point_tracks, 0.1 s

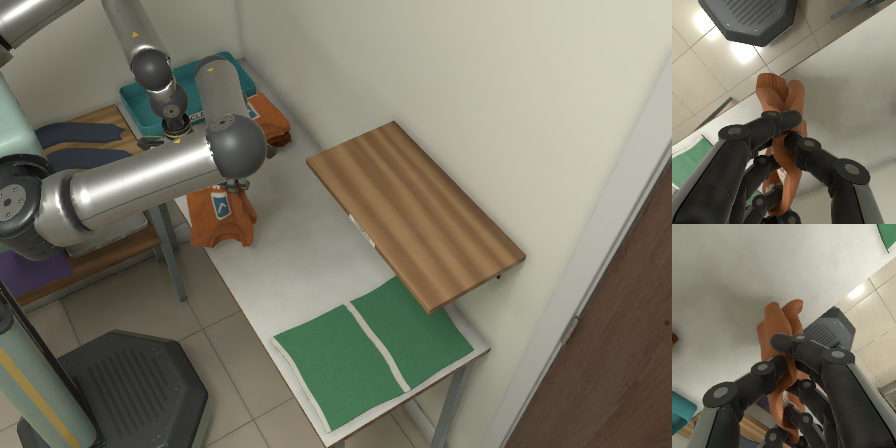R -225 -95 1487, -5 61 79, -10 78 -62, 1, tips 0 -5 144, 23 -3 144, 0 14 148, -23 2 145. L -322 -100 1495, 5 63 77, 9 -78 62, 4, tips 0 8 144, 23 6 143, 0 -13 147, -23 -1 146. Base. Camera 2130, 1 -62 -78
0: (231.3, 143.2, 1.392)
1: (236.2, 177.5, 1.493)
2: (234.3, 184.4, 1.480)
3: (0.000, -0.005, 0.144)
4: (0.023, -0.003, 0.144)
5: (0.000, 0.014, 0.148)
6: (-0.023, 0.002, 0.145)
10: (180.9, 140.5, 1.403)
11: (194.3, 175.1, 1.503)
12: (191.9, 182.8, 1.488)
13: (0.000, 0.008, 0.144)
14: (0.023, 0.006, 0.143)
15: (0.000, -0.013, 0.147)
16: (-0.023, -0.001, 0.146)
base: (0.000, 0.000, 0.000)

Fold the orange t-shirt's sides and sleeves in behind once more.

0: (231.6, 143.2, 1.393)
1: (236.4, 177.8, 1.494)
2: (234.7, 184.3, 1.481)
3: (0.000, 0.005, 0.138)
5: (0.000, 0.003, 0.144)
6: (-0.023, -0.001, 0.144)
10: (181.1, 140.2, 1.403)
11: (194.2, 175.5, 1.502)
12: (192.2, 181.9, 1.490)
13: (0.000, 0.000, 0.140)
14: (0.023, 0.007, 0.143)
15: (0.000, -0.004, 0.144)
16: (-0.023, 0.002, 0.144)
base: (-0.007, 0.003, -0.039)
